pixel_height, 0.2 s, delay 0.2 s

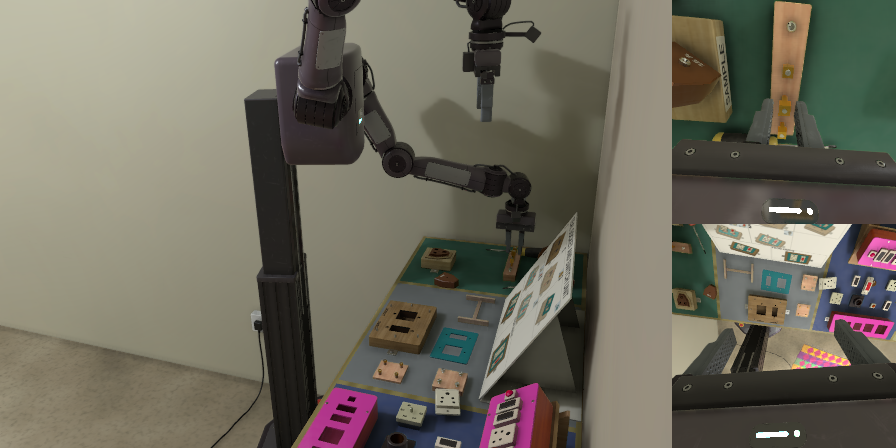R 287 268 1213, 0 100 0, -15 0 -99, 110. L 505 809 1669, 0 100 0, -93 0 38, 23. Base. Camera 870, -2 38 92, 100 6 0

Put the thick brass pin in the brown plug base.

R483108602500500500500 L513248060500500500484
